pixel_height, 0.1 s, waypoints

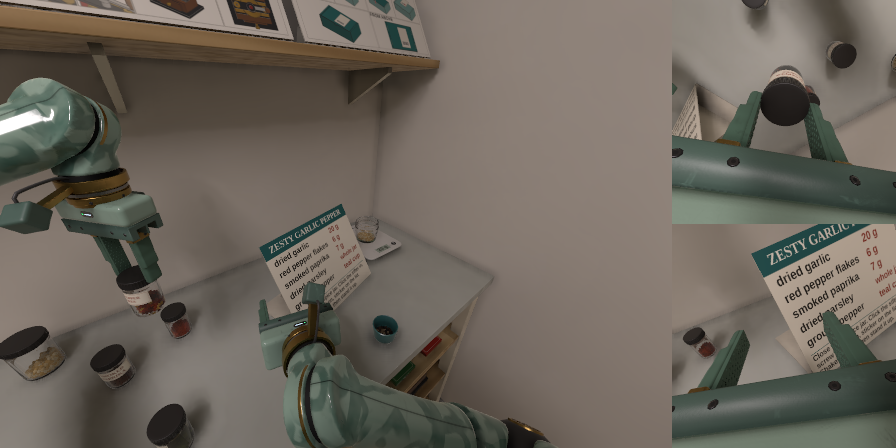R -87 338 327, -36 23 90, 93 0 37, 78. L -307 242 297, -1 100 0, -97 -1 23, 46. Base. Camera 509, 0 48 88, 100 0 0

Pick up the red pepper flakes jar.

R288300170500500500500 L212254268501534500490 B500500500
